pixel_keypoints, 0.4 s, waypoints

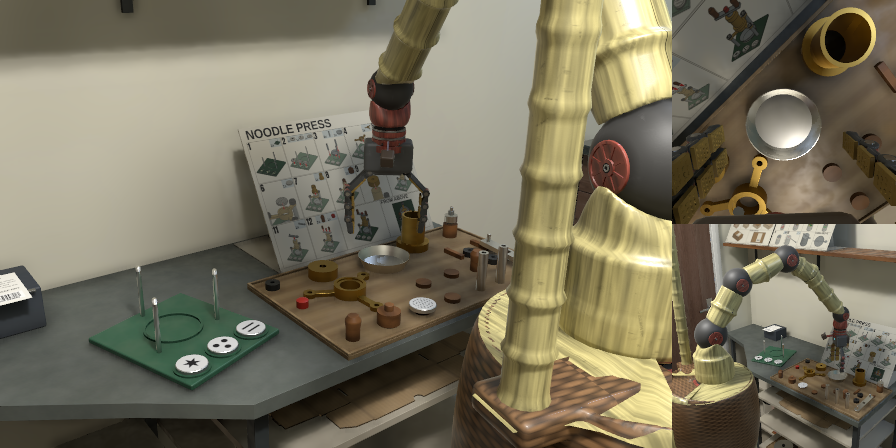R 98 10 1349, -1 94 35, 100 3 -5, 122. Base. Camera 1372, 1 -94 -35

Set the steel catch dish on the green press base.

R549454513512537513583540513 B501500500
